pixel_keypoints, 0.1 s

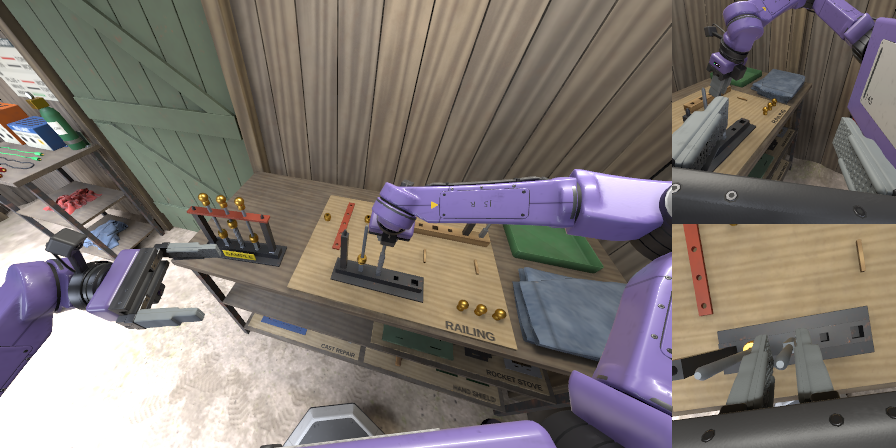R 138 34 603, 12 32 94, 96 20 -19, 22. L -206 86 346, 99 -2 12, 9 77 -63, 94. Base. Head -5 46. Camera 683, 0 -70 -72

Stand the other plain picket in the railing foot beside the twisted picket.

R556486483543508486559513486 L281588500 B500500500 E500500
